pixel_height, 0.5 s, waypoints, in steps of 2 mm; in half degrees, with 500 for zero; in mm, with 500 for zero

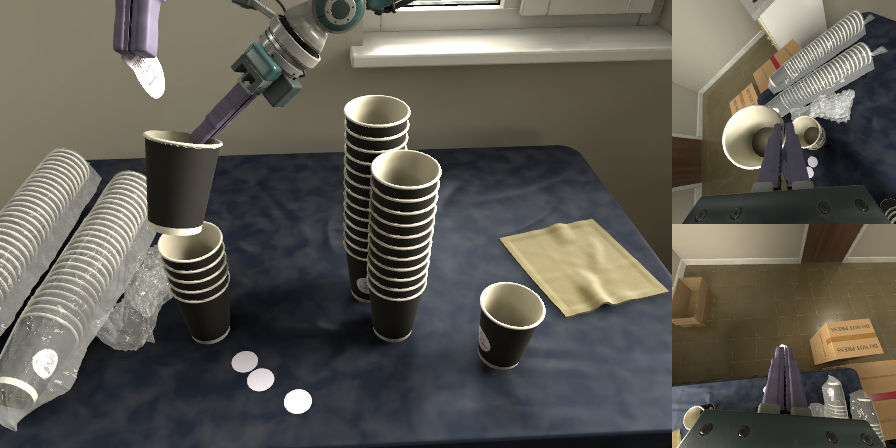R -131 130 358, -8 80 -59, -99 0 12, 0. L -167 343 605, -73 68 -10, 28 43 86, 5. Camera 1433, 0 63 78, 100 1 0

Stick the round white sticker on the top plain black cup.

R156015653501522500500 L216138560438507525495
